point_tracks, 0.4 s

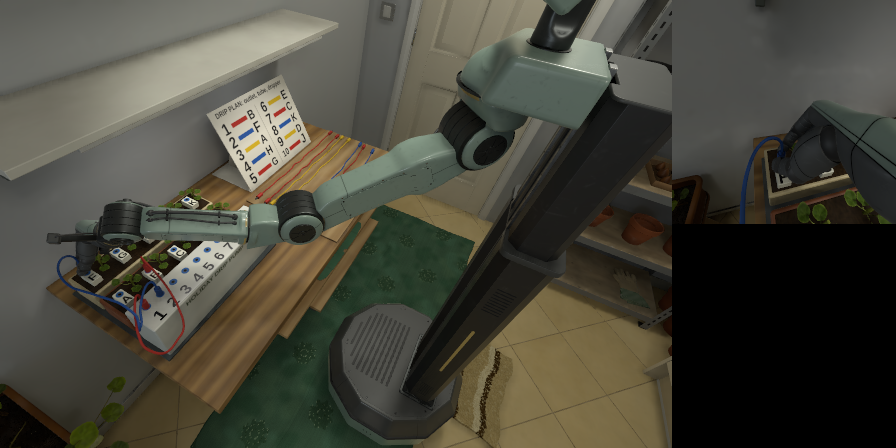R -603 97 774, -50 78 38, -53 -62 57, 1, tips 21 42 148, 22 70 150, 9 54 76, -14 52 68. Base. Camera 1613, 9 -69 -72
0: (92.5, 224.9, 0.728)
1: (82.0, 267.0, 0.768)
2: (81.2, 260.9, 0.780)
3: (0.021, 0.042, 0.148)
4: (0.022, 0.070, 0.150)
5: (0.009, 0.054, 0.076)
6: (-0.014, 0.052, 0.068)
base: (0.000, 0.000, 0.000)

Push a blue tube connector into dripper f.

0: (93.2, 225.7, 0.729)
1: (82.7, 267.5, 0.770)
2: (82.0, 261.7, 0.781)
3: (0.021, 0.051, 0.147)
4: (0.023, 0.062, 0.148)
6: (-0.014, 0.051, 0.068)
